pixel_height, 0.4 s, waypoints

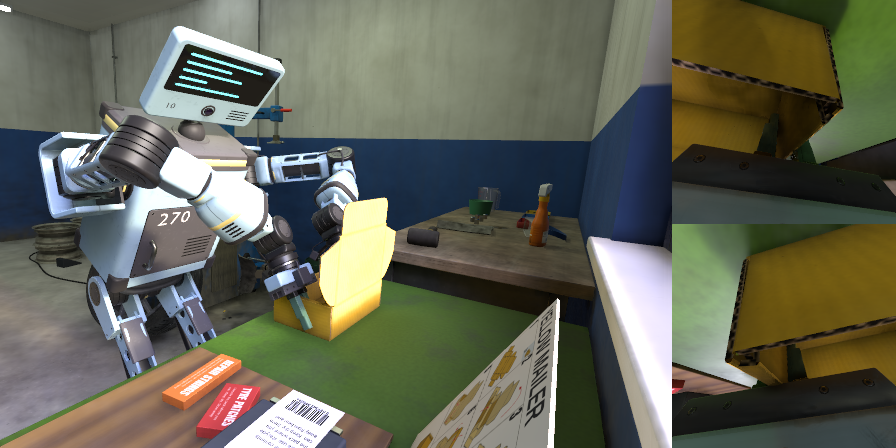R -42 350 732, 45 85 -29, 55 -1 84, 10. L 81 337 922, 45 84 -30, 54 1 84, 16. Base. Camera 375, 1 18 98, 100 -5 0

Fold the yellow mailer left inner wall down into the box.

R308324019499500499499 L361286040501500500492 B500500500
